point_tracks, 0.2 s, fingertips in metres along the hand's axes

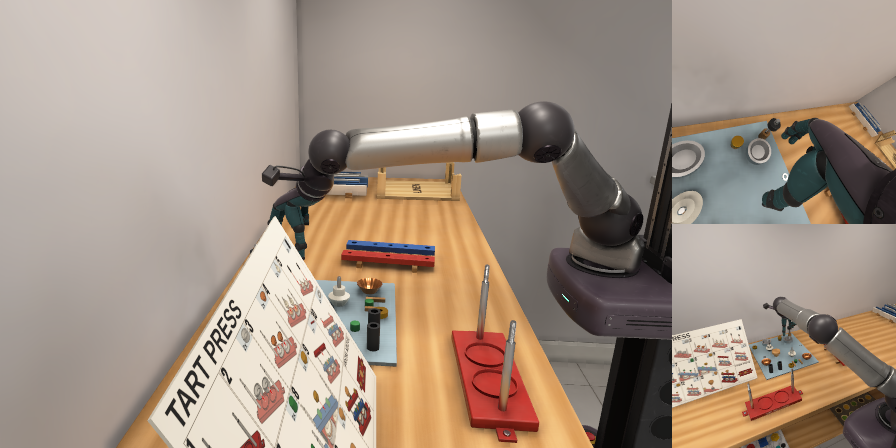R -96 43 1014, -5 95 31, -57 -28 78, 84, tips 15 -2 124, 24 96 125, 6 97 125, -10 40 66, -21 39 59. Base. Camera 488, 0 -95 -32
0: (288.3, 186.4, 0.978)
1: (300.5, 253.1, 0.974)
2: (274.8, 236.9, 1.055)
3 thumb: (0.015, -0.002, 0.124)
4 index: (0.024, 0.096, 0.125)
5 middle: (0.006, 0.097, 0.125)
6 ring: (-0.010, 0.040, 0.066)
7 little: (-0.021, 0.039, 0.059)
base: (0.000, 0.000, 0.000)

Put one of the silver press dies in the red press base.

0: (283.2, 178.3, 0.982)
1: (287.8, 245.6, 0.973)
2: (272.4, 228.4, 1.063)
3 thumb: (0.015, -0.003, 0.124)
4 index: (0.024, 0.096, 0.126)
5 middle: (0.006, 0.096, 0.125)
